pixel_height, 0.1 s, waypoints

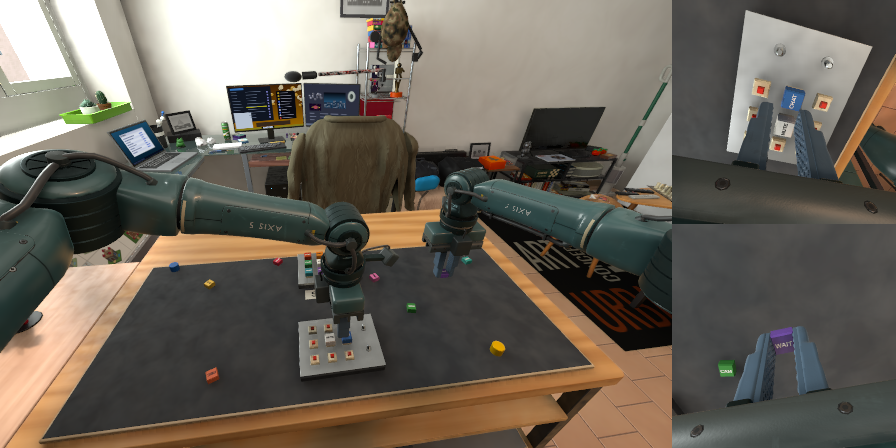R 244 423 471, 1 100 0, 99 -1 11, 18. L 10 423 327, 0 100 0, 16 0 -99, 21. Base. Camera 495, 0 53 85, 100 0 0

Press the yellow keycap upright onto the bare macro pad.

R429279073500500500482 L319307092500491500500 B500499500
